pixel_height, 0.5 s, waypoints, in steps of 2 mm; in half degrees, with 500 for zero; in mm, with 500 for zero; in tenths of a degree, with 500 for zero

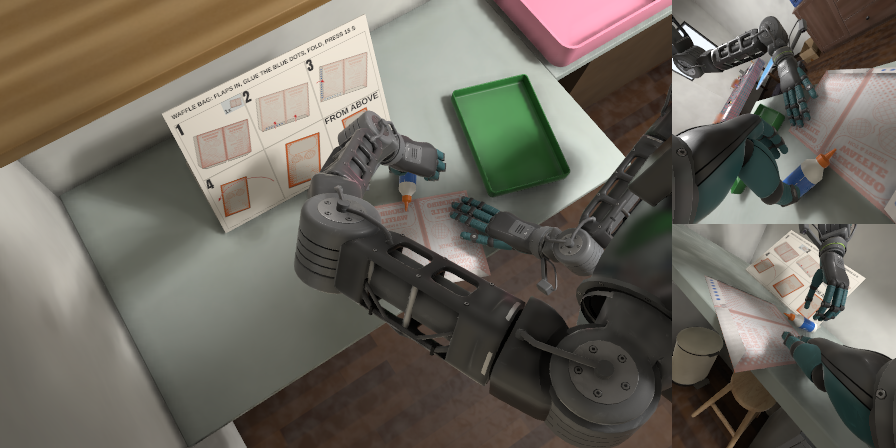R 329 1222 418, -15 98 13, -77 -20 60, 29, tips 55 104 74, 27 144 97, 5 153 102, -18 145 98. L 162 1124 535, 3 97 26, -99 0 11, 50, tips 15 -15 125, 21 -79 125, 4 -80 125, -13 -80 121. Base. Camera 2070, 0 94 35, 100 0 0

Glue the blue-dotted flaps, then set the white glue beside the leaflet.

R487242424499500499499t500500500i500500500m500498503r500500500 L410181450500498500484t500492500i500510500m500510500r500508500
